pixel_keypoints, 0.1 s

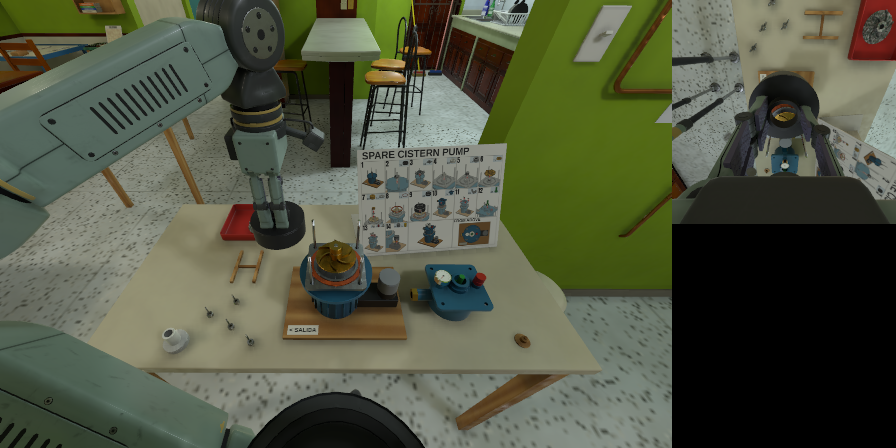R -102 -26 445, -1 73 68, 0 -68 73, 40. Base. Head 0 43. Camera 594, 0 -73 -68

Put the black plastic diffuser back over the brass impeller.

R470374509475487517476460499 B500500500
